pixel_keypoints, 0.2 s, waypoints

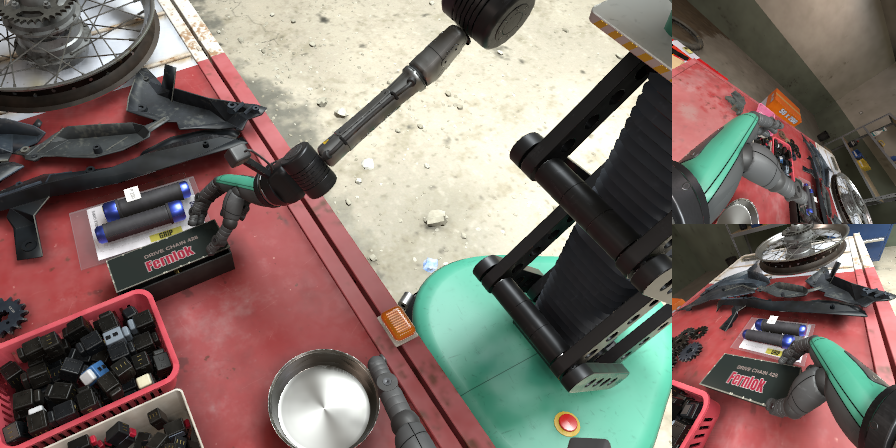R -206 12 977, -57 77 28, -46 -58 67, 58, tips 16 8 124, 24 77 125, 7 84 126, -10 41 60, -21 40 55. L -9 153 491, -62 -52 58, 76 -58 29, 96, tips 15 12 123, 21 -106 124, 4 -106 125, -13 -107 122, -28 -104 102. Camera 841, 0 -61 -79

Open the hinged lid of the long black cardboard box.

R405408509374518500362491497t500505500i500500500m500496500r500500500l500499500 L596909500
